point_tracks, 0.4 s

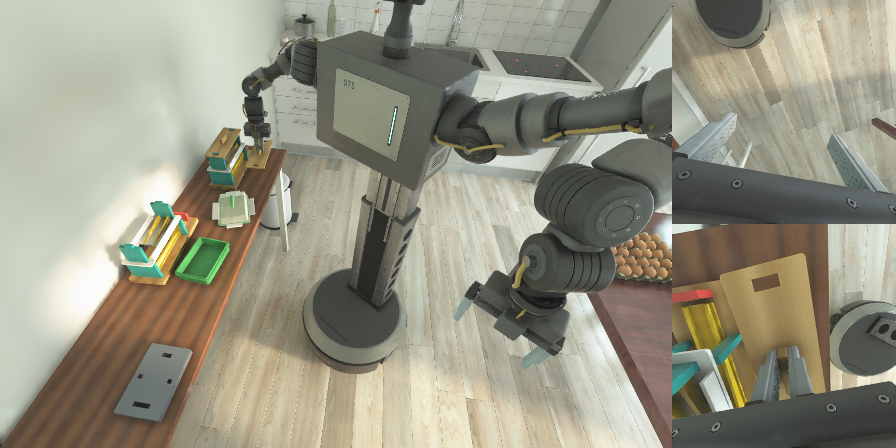R -355 -353 1464, -6 69 72, 100 6 2, 12. L 267 191 534, -5 69 72, 75 51 -43, 110. Base. Camera 936, 5 -69 -72
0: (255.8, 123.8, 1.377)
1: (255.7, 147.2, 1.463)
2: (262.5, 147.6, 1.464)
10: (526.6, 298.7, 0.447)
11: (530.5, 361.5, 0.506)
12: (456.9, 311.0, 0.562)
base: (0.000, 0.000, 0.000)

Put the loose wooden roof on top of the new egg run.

0: (248.4, 120.1, 1.274)
1: (250.1, 145.5, 1.361)
2: (254.7, 145.8, 1.361)
10: (526.7, 299.1, 0.447)
11: (530.4, 361.9, 0.506)
12: (456.9, 311.2, 0.562)
